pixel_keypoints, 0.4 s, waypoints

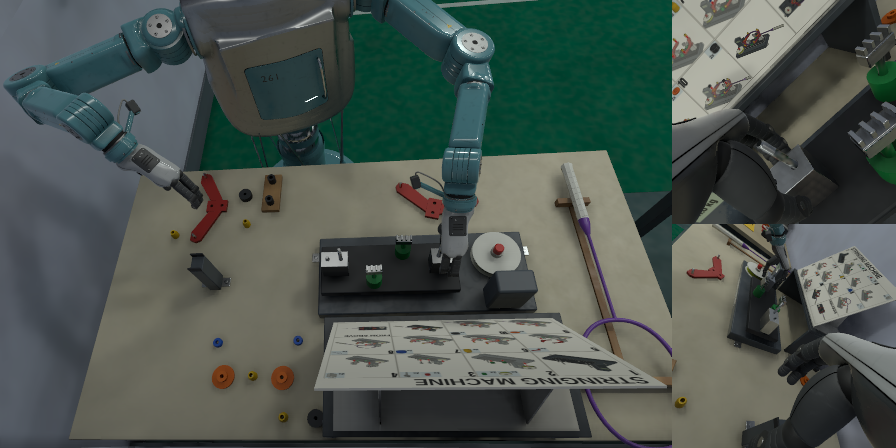R -332 -65 872, 9 47 88, 86 41 -31, 70, tips 15 4 125, 24 89 125, 7 89 125. L 242 73 904, 8 47 88, 1 -88 48, 43, tips 15 -18 125, 24 -75 125, 6 -76 126. Base. Camera 972, -9 -47 -88

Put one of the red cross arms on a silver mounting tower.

R329404573338443560368459569t500500500i500500500m500500500 L628483442615498456619554442t500514500i500486500m500486500 B500500500
